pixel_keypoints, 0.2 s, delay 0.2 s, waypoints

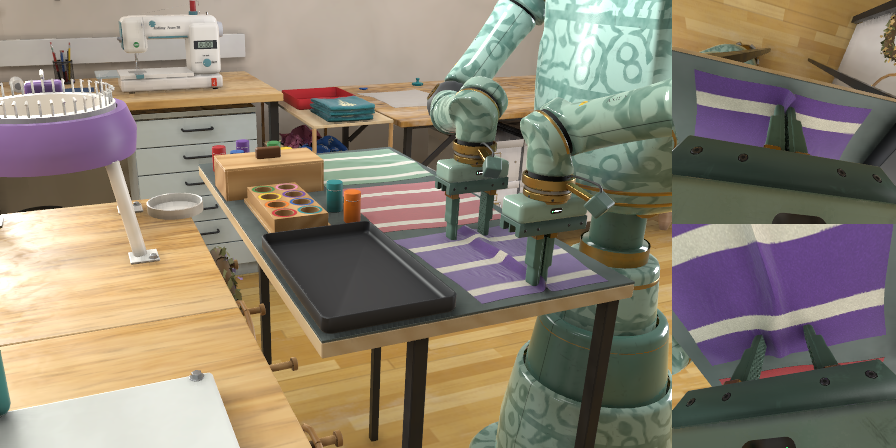R 222 9 1147, -1 94 35, -93 12 -35, 51. L 288 74 978, -1 94 35, -94 11 -33, 2. Base. Camera 427, 1 -94 -35

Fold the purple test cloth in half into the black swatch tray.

R634407501645506500611513502 L708461500693580501703578499 B500500500
